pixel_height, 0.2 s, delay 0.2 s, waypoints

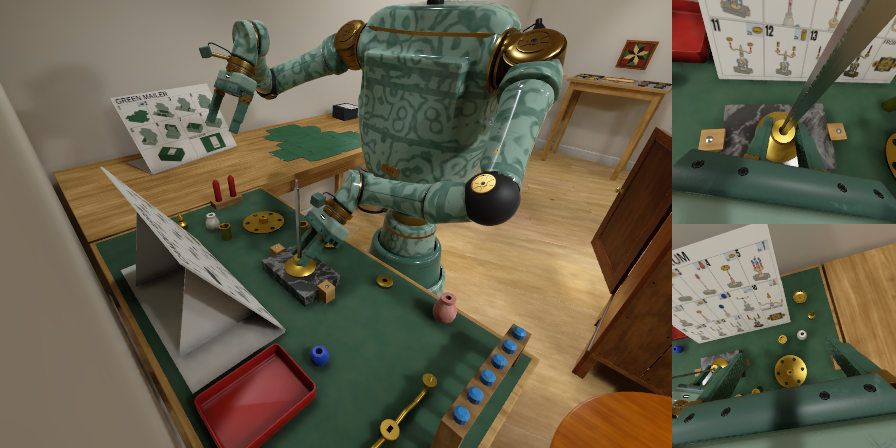R -277 234 814, -36 86 -36, -69 1 73, 110. L -71 480 599, -63 70 -34, -48 0 88, 31. Base. Camera 546, 1 54 84, 100 -3 0

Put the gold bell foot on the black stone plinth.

R221122312 L300256063499500500519 B500500500
